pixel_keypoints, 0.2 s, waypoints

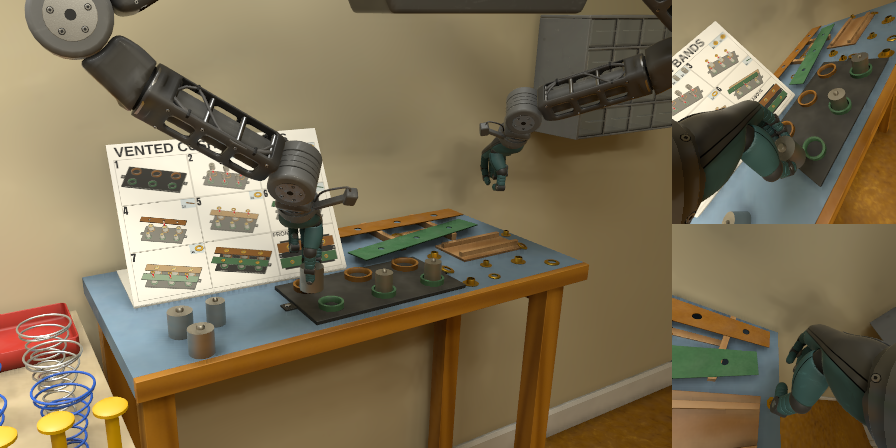R 356 -79 1499, 1 95 32, -13 -31 94, 21, tips 16 22 106, 17 72 107, 6 43 74, -10 40 66. L -43 79 1110, 1 95 31, 0 31 -95, 33, tips 15 -24 124, 24 -72 125, 5 -71 125, -10 -43 56. Base. Camera 500, 0 -95 -31

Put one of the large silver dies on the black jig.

R657370500658451498649442502t500500500i500500500m500500500r500500500 L495456535496560541497549527t503472491i498516496m500514495r500500500 B500500500
